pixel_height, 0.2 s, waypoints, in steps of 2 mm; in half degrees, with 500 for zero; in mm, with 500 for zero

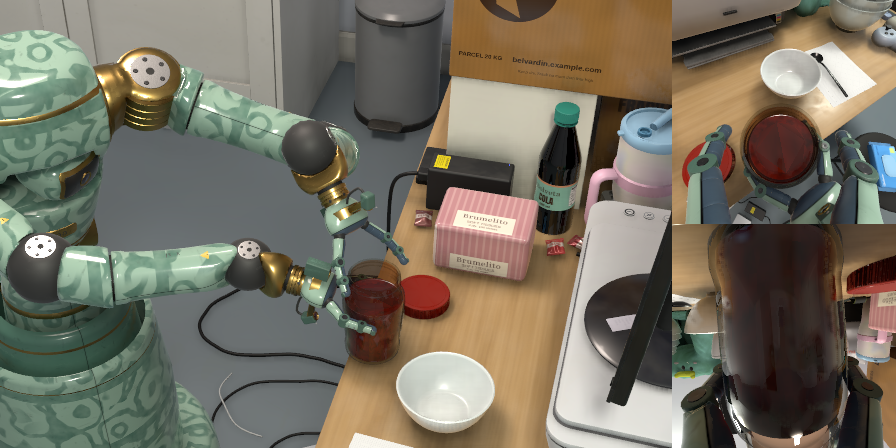R 49 941 1039, 94 19 -27, 27 0 96, 69, tips 0 -40 96, 0 40 97. L 44 885 1040, 46 69 -56, -77 0 -64, 83, tips 0 47 97, 0 -46 97. Camera 1762, 0 61 79, 100 0 0

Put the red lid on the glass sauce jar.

R376307411500500500485t500544489i500441472 L380254449505493504501t500503500i500497500
